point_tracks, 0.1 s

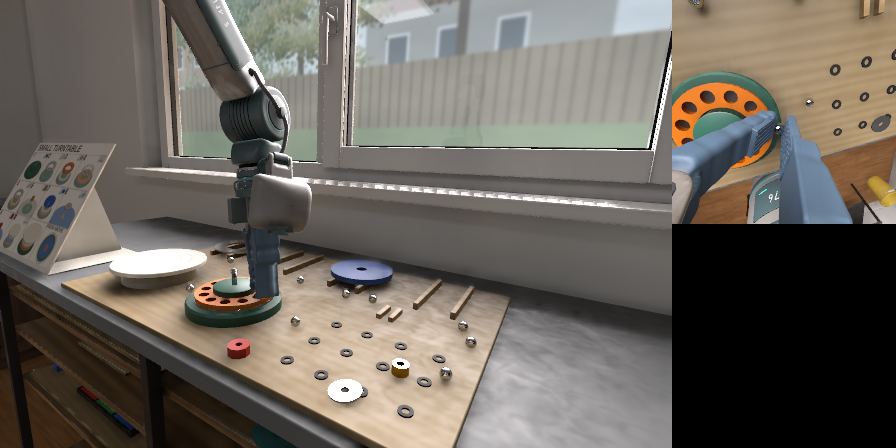R -103 95 512, 5 100 5, 46 2 -89, 11. Camera 251, 3 -98 -19
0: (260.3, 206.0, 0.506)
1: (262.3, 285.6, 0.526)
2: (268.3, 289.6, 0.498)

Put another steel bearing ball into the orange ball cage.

0: (242.2, 205.3, 0.498)
1: (243.4, 285.0, 0.522)
2: (248.0, 289.6, 0.497)
